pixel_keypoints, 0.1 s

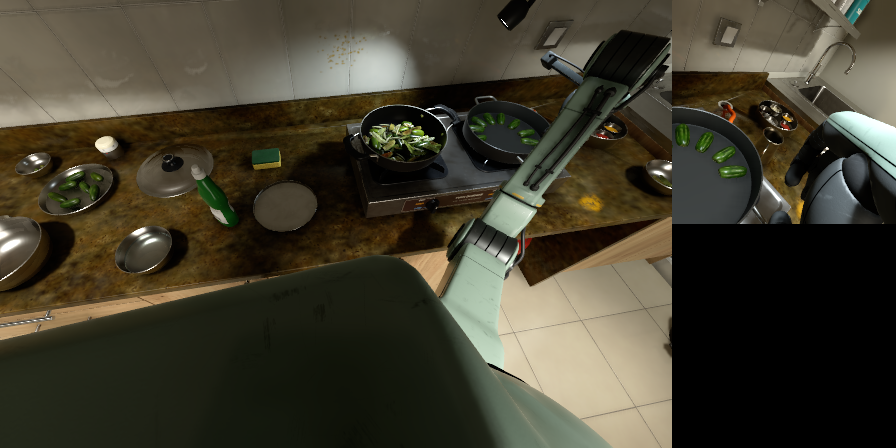R 531 -227 623, 6 38 92, 85 -50 15, 16, tips 22 32 129, 23 81 130, 8 52 89, -13 48 79. Base. Head 76 58. Camera 1526, 0 -53 -85

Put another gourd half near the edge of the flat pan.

R765292498714363498727351500t500500500i500500500m500500500r500500500 B472500498
